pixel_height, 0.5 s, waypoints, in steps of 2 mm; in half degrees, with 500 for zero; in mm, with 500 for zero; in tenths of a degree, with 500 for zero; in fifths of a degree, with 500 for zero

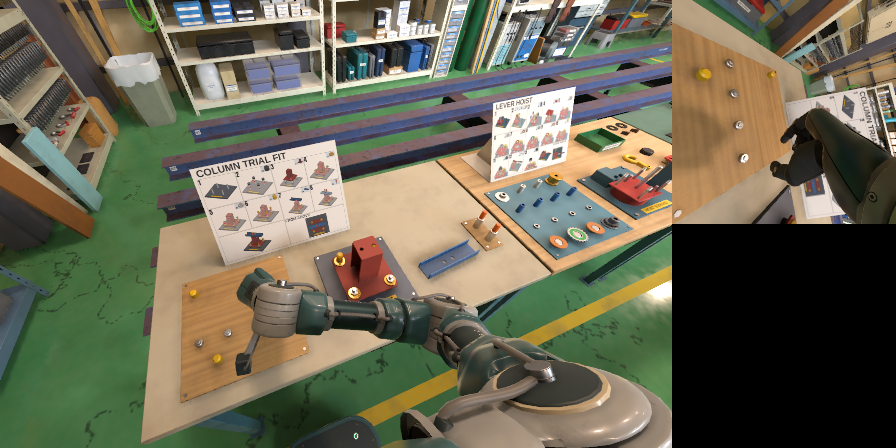R -161 583 266, 16 92 34, -89 -1 46, 19, tips 15 23 124, 16 70 125, 7 43 74, -10 40 66, -21 39 60. Base. Head -20 49. Camera 1557, 0 76 65, 100 0 0

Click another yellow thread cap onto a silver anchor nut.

R213349466499449499499t500500500i500500500m500500500r500500500l500500500 B500500500
